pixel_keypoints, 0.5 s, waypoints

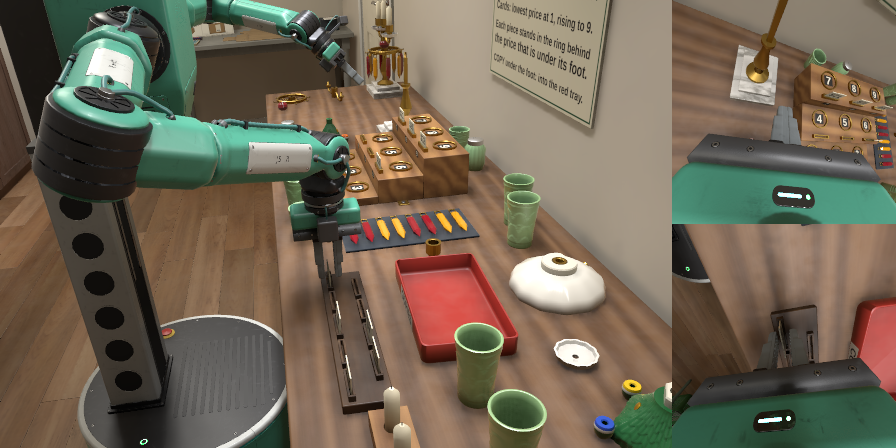R -11 77 968, 7 89 46, 99 -11 7, 18. L 64 -407 1594, 74 66 15, 3 19 -98, 0. Base. Camera 1313, -6 -89 -46

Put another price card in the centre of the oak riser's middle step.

R486475502487570502498567500 L491240500522284497521285503 B500500500
